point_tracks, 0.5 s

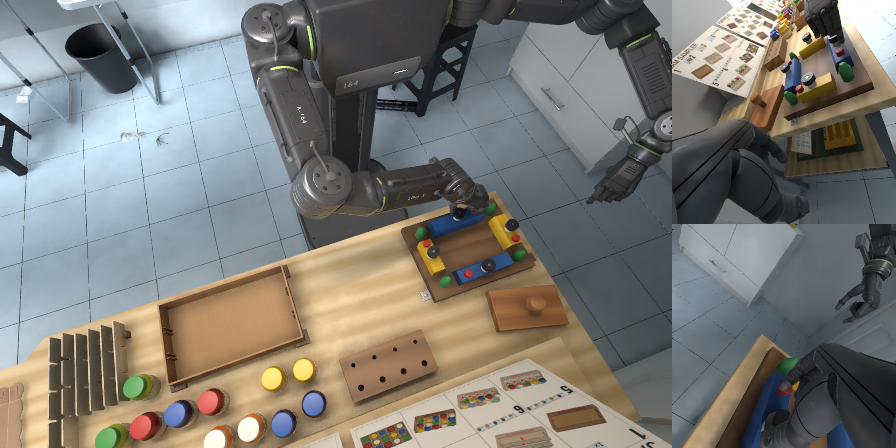R 332 -48 916, 1 44 90, 97 -21 10, 29, tips 8 7 105, 13 61 105, 5 37 62, -8 33 55, -18 33 49. L 647 -75 885, 1 44 90, 65 -69 33, 26, tips 13 -12 105, 13 -65 105, 5 -37 62, -8 -33 55, -18 -33 50. Base. Camera 845, -1 -44 -90
0: (479.7, 179.0, 0.809)
1: (454.2, 206.6, 0.914)
2: (471.9, 202.7, 0.918)
3: (0.008, 0.007, 0.105)
4: (0.013, 0.061, 0.105)
5: (0.005, 0.037, 0.062)
6: (-0.008, 0.033, 0.055)
7: (-0.018, 0.033, 0.049)
10: (628.6, 165.0, 0.777)
11: (597.1, 187.0, 0.893)
12: (589.6, 199.1, 0.878)
13: (0.013, -0.012, 0.105)
14: (0.013, -0.065, 0.105)
15: (0.005, -0.037, 0.062)
16: (-0.008, -0.033, 0.055)
17: (-0.018, -0.033, 0.050)
base: (0.000, 0.000, 0.000)

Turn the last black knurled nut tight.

0: (474.9, 186.4, 0.802)
1: (451.8, 213.0, 0.908)
2: (465.7, 209.9, 0.911)
3: (0.014, 0.018, 0.105)
4: (0.012, 0.061, 0.105)
5: (0.005, 0.037, 0.061)
10: (628.8, 165.0, 0.778)
11: (597.2, 187.0, 0.894)
12: (589.8, 199.1, 0.879)
16: (-0.008, -0.034, 0.056)
17: (-0.018, -0.033, 0.049)
